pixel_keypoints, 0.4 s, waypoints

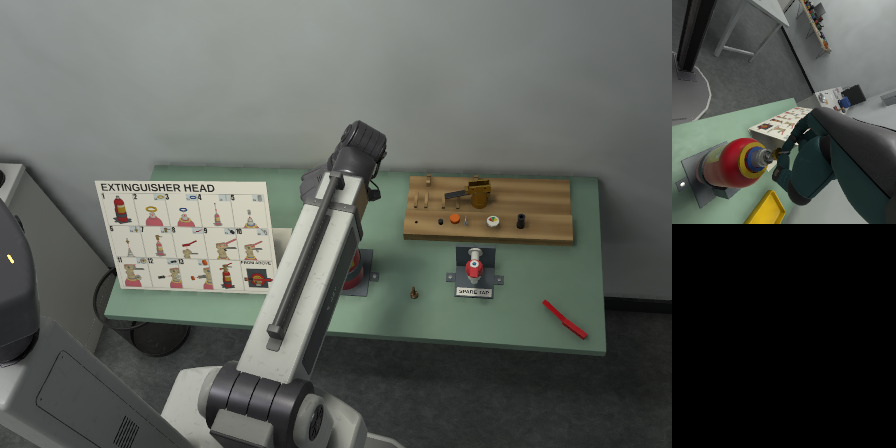R -22 -32 1557, 13 35 93, -94 34 0, 0, tips 18 39 104, 19 55 103, 7 32 71, -8 28 66, -17 30 57. Base. Camera 1557, -15 -54 -83

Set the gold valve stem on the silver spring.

R481446504494477503485482503t500505498i501496498m500500499r500500499l500500501 B500500500
